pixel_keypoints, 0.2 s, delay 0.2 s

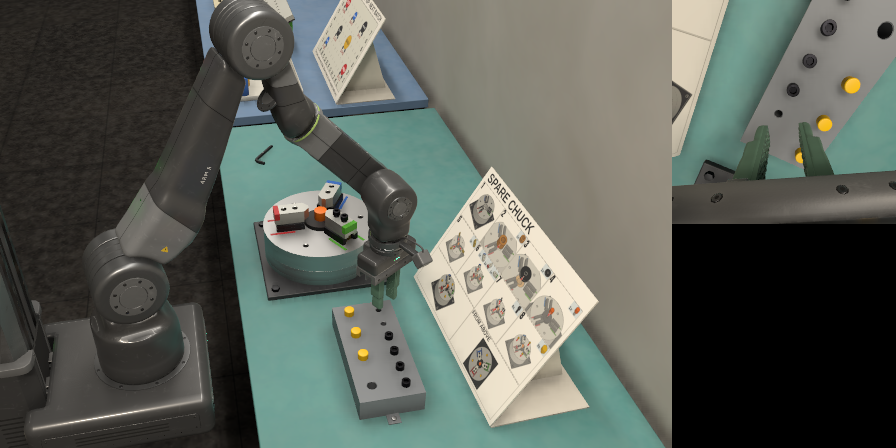R 92 137 1393, 0 81 59, -71 42 -57, 28. Base. Camera 1051, 0 -81 -59

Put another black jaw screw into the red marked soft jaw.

R555564495560628496545648494 B500500500
